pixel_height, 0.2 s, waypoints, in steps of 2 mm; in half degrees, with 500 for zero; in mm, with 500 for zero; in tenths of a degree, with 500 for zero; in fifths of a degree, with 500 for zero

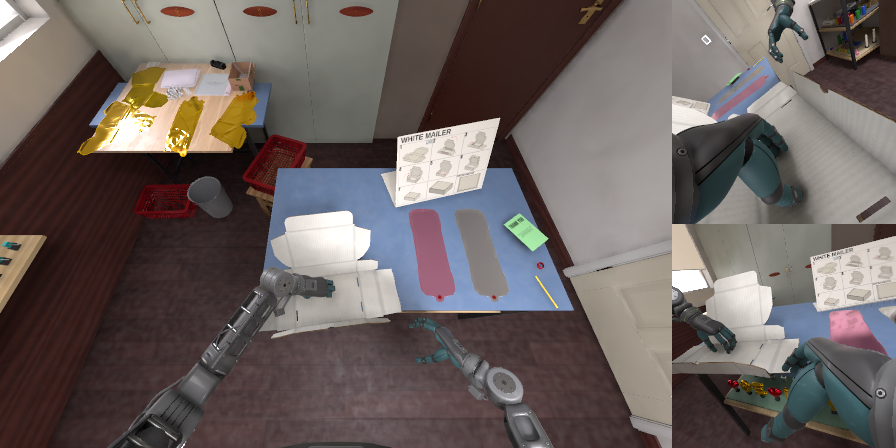R 252 789 -20, -70 71 -3, -4 0 100, 83, tips 15 -3 124, 21 91 126, 4 97 125, -12 97 122. L -66 842 129, -1 100 1, -100 -1 -7, 57, tips 15 -11 125, 22 -83 126, 3 -83 126, -13 -83 122. Base. Head 0 64. Camera 1640, 0 90 44, 100 0 0

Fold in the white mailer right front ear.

R415342425499500510481t500512500i500489500m500488500r500489500 L316297390499501506502t500500500i502496501m501500500r500500500 B500500500
